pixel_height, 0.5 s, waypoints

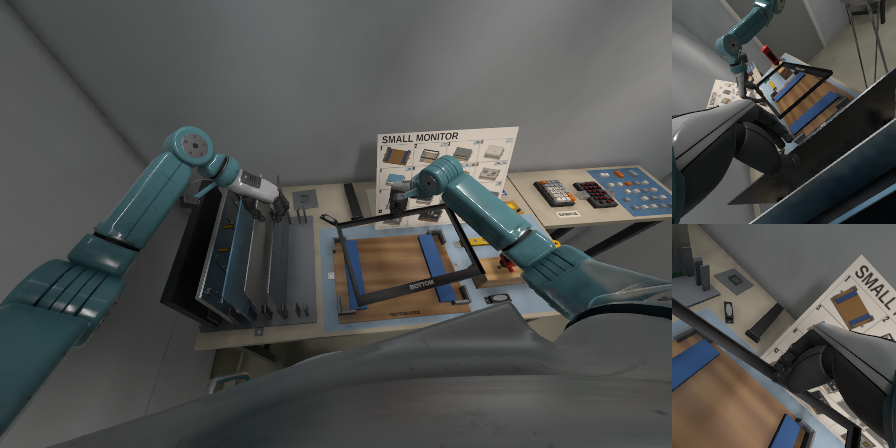R 180 562 443, -6 98 -19, -20 18 96, 0, tips 15 41 123, 20 53 125, 3 55 125. L -165 464 351, -2 100 0, -100 -2 -9, 20, tips 15 -29 124, 21 -64 125, 4 -65 125. Base. Head -16 54. Camera 714, 0 81 58, 100 0 0

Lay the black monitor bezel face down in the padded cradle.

R388229061491510488500t507533481i499478489m501490495 L268216251500500500501t500500500i500500500m500500500
